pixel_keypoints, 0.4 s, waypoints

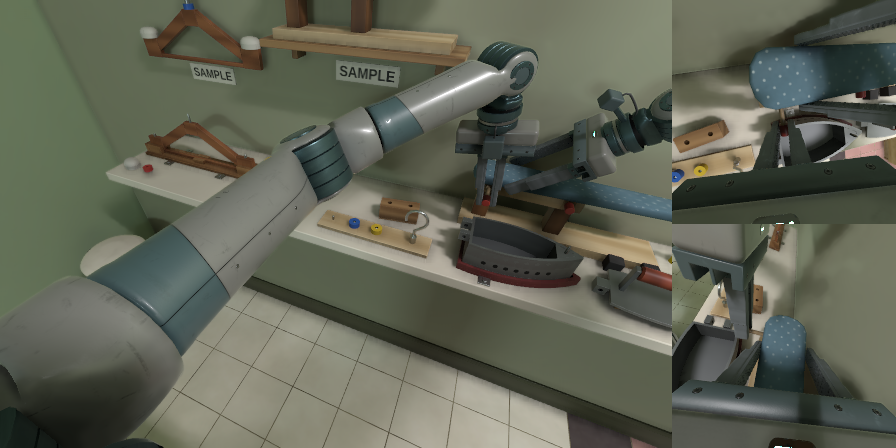R 391 -109 688, -57 24 78, 42 -74 53, 81. L 317 -54 664, 20 73 65, 89 15 -44, 15. Base. Camera 1324, 0 -76 -65

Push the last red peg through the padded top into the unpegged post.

R740395503674452505678411499 L656380519654455523644453513 B500500500
